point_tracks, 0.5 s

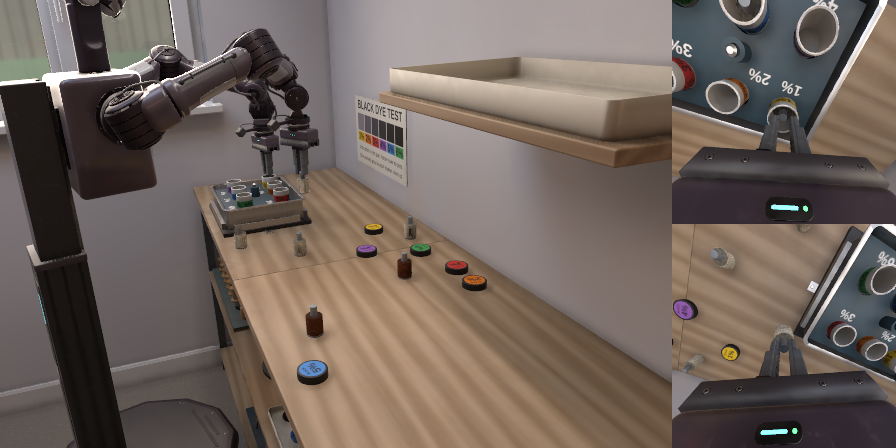R -99 -154 1656, 6 94 33, -76 -18 63, 12. L -229 -179 1933, 6 94 33, -56 -25 79, 15. Base. Camera 587, -6 -94 -33
0: (297.5, 127.8, 1.616)
1: (304.8, 170.0, 1.645)
2: (296.7, 168.7, 1.666)
10: (263.3, 134.1, 1.893)
11: (264.5, 168.7, 1.947)
12: (269.4, 170.5, 1.919)
base: (0.000, 0.000, 0.000)

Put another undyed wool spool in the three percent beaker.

0: (276.3, 122.3, 1.701)
1: (282.1, 162.4, 1.735)
2: (277.5, 161.6, 1.748)
10: (263.2, 134.0, 1.894)
11: (264.4, 168.6, 1.947)
12: (269.3, 170.4, 1.920)
